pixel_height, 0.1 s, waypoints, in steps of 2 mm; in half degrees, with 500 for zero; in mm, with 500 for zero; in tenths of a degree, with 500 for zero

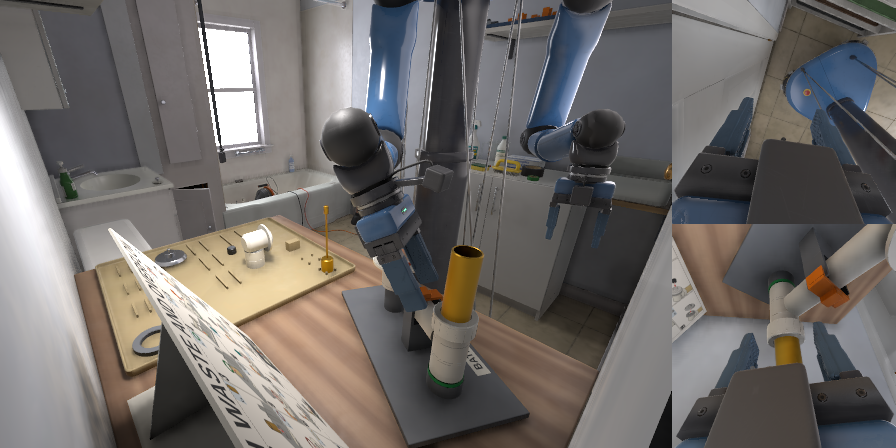R 114 252 369, 43 86 -26, 46 4 89, 66. L 507 298 619, -3 99 -11, -77 5 64, 70. Base. Camera 1268, 0 39 92, 100 1 0

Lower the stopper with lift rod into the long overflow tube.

R412277513495493505500 L571236485 B500500500
